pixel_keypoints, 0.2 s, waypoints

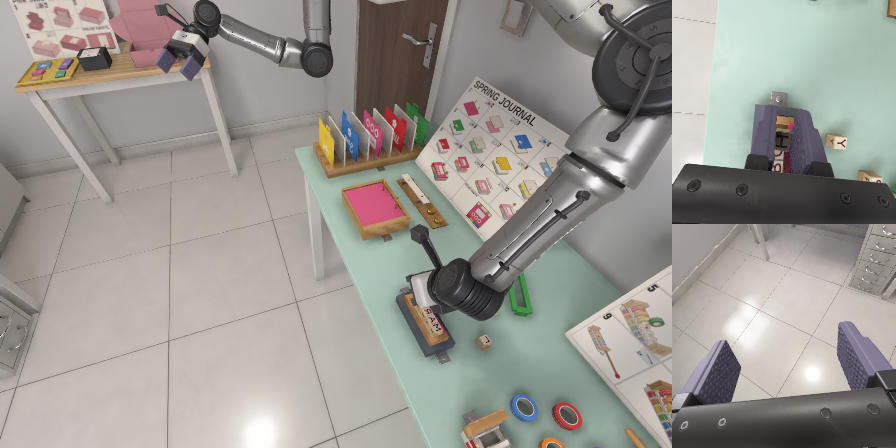R -447 -431 891, -46 88 -13, -84 -39 39, 94. L 172 119 652, -16 12 98, 96 -21 18, 17. Base. Camera 1431, -1 -68 -73

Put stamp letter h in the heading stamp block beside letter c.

R362216500 L614592507586584503578588507 B500500500
